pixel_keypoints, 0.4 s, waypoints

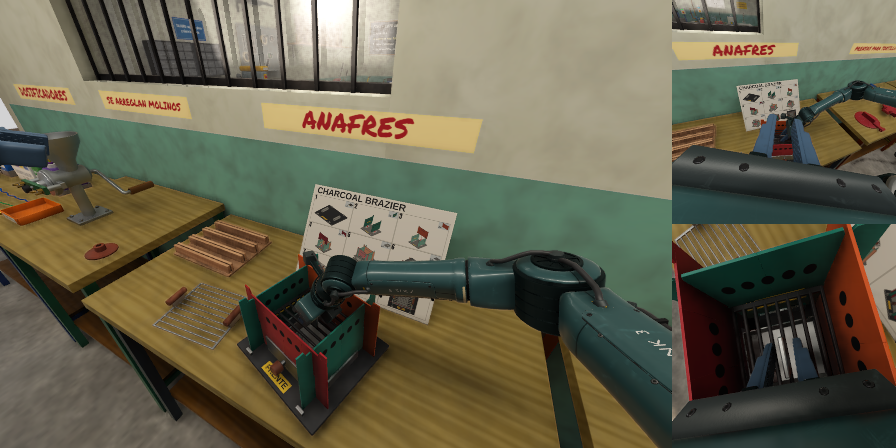R -64 213 636, -35 57 74, 69 -37 62, 25. L -302 -74 266, 73 -3 68, 59 52 -61, 22. Base. Camera 635, 0 -86 -52

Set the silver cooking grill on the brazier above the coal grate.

R490552406 L070347500
